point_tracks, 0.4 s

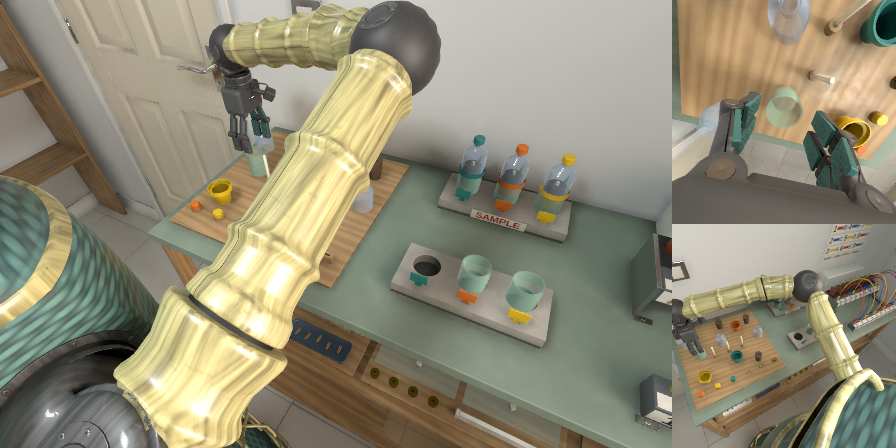R -218 -223 968, 5 71 70, -47 64 -61, 68. Camera 627, -5 -71 -70
0: (240.9, 93.7, 0.884)
1: (261.5, 129.4, 0.995)
2: (241.0, 146.1, 0.941)

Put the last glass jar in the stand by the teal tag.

0: (242.2, 98.2, 0.891)
1: (262.5, 133.2, 1.002)
2: (242.2, 150.0, 0.949)
